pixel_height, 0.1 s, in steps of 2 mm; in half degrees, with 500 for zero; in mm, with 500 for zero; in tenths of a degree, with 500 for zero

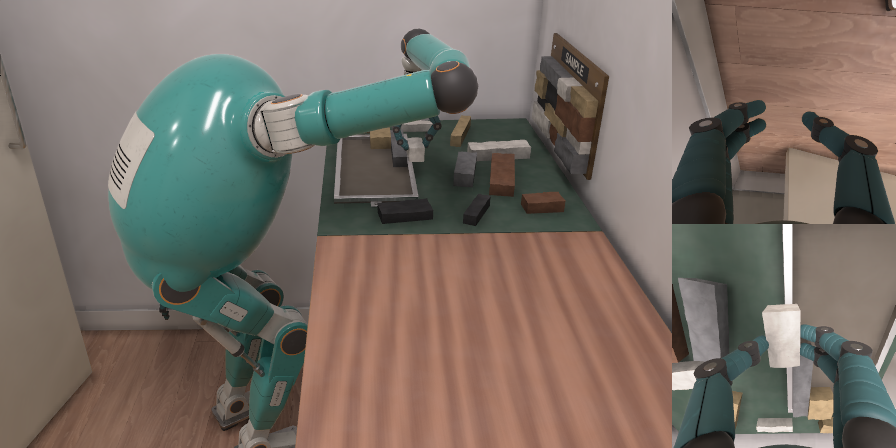R 173 592 1465, 0 100 -1, -100 0 1, 30, tips 0 -25 145, 12 23 147, -12 23 146. L -586 1236 1689, -6 100 5, -2 5 -100, 40, tips 0 29 146, 12 -28 147, -12 -28 147. Base. Camera 1484, -2 49 87, 100 3 0

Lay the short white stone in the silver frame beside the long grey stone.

R402142444500502501485t500524490i500481493m500481493 L168308124500500500501t500500500i500500500m500500500 B500500500
